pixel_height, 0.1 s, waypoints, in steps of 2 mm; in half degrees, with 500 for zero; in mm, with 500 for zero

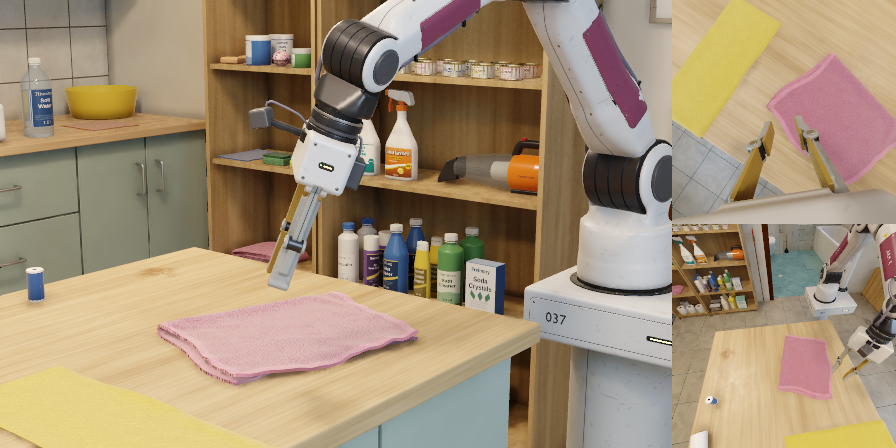R -68 331 1238, -35 93 5, -9 -9 99, 36. Camera 1331, 0 22 98, 100 0 0

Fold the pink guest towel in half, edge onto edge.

R283264501501500499500
